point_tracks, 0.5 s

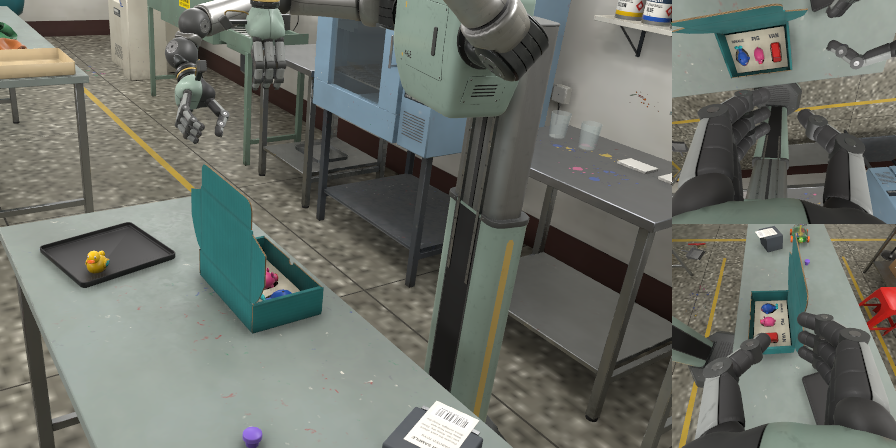R -288 -209 1539, 34 84 -42, -84 8 -54, 32, tips 0 -25 145, 23 24 147, 0 24 147, -23 24 147. L -154 -306 1444, -7 90 42, -36 -42 83, 32, tips 0 25 145, 23 -24 147, 0 -24 147, -23 -24 147. Base. Camera 805, 8 -90 -42
0: (192.8, 88.9, 1.589)
1: (217.3, 129.5, 1.553)
2: (195.7, 129.6, 1.526)
3: (0.000, -0.025, 0.145)
4: (0.023, 0.024, 0.147)
5: (0.000, 0.024, 0.147)
6: (-0.023, 0.024, 0.147)
10: (263.6, 18.8, 1.393)
11: (258.6, 74.6, 1.465)
12: (265.4, 80.5, 1.423)
13: (0.000, 0.025, 0.145)
14: (0.023, -0.024, 0.147)
15: (0.000, -0.024, 0.147)
16: (-0.023, -0.024, 0.147)
base: (0.000, 0.000, 0.000)

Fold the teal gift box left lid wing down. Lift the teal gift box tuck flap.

0: (192.8, 87.9, 1.579)
1: (220.5, 128.2, 1.547)
2: (198.6, 130.5, 1.521)
3: (0.000, -0.026, 0.145)
4: (0.023, 0.025, 0.147)
5: (0.000, 0.025, 0.147)
6: (-0.023, 0.025, 0.147)
10: (263.6, 18.8, 1.393)
11: (258.6, 74.6, 1.466)
12: (265.3, 80.5, 1.423)
